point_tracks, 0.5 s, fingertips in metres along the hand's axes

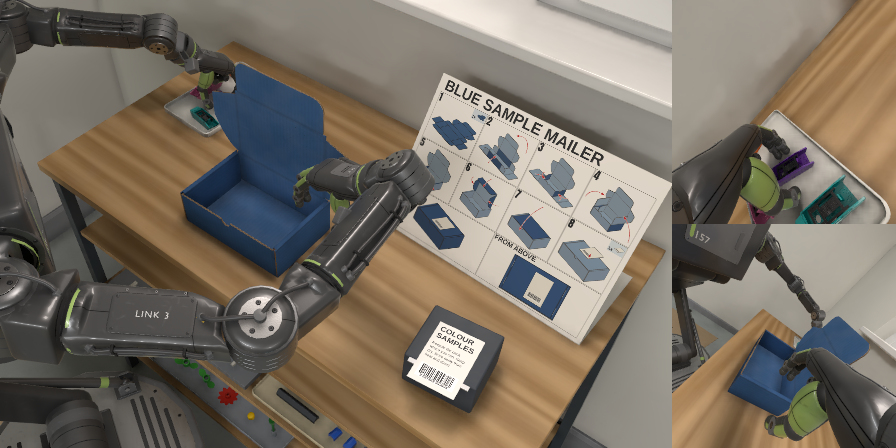R -27 -18 1169, -20 54 82, -72 -65 26, 60, tips 15 9 124, 24 84 125, 6 84 125, -10 40 66, -22 39 60. L -256 -281 1600, 1 68 73, -84 39 -36, 48, tips 15 -16 124, 23 -78 125, 6 -78 125, -10 -40 66, -21 -40 60. Base. Camera 999, 0 -68 -73
0: (333.2, 168.1, 1.071)
1: (336.3, 228.0, 1.159)
2: (301.8, 196.6, 1.179)
3 thumb: (0.015, 0.009, 0.124)
4 index: (0.024, 0.084, 0.125)
5 middle: (0.006, 0.084, 0.125)
6 ring: (-0.010, 0.040, 0.066)
7 little: (-0.022, 0.039, 0.060)
10: (214.6, 52.5, 1.513)
11: (207.9, 103.3, 1.588)
12: (235.1, 93.3, 1.612)
13 thumb: (0.015, -0.016, 0.124)
14 index: (0.023, -0.078, 0.125)
15 middle: (0.006, -0.078, 0.125)
16 ring: (-0.010, -0.040, 0.066)
17 little: (-0.021, -0.040, 0.060)
base: (0.000, 0.000, 0.000)

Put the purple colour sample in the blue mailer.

0: (333.2, 168.4, 1.071)
1: (336.3, 228.2, 1.159)
2: (301.9, 196.9, 1.179)
4 index: (0.023, 0.084, 0.126)
6 ring: (-0.010, 0.040, 0.065)
7 little: (-0.021, 0.039, 0.060)
10: (214.6, 52.5, 1.512)
11: (211.1, 102.1, 1.590)
12: (232.0, 94.4, 1.609)
13 thumb: (0.015, -0.023, 0.124)
14 index: (0.023, -0.069, 0.125)
15 middle: (0.006, -0.070, 0.125)
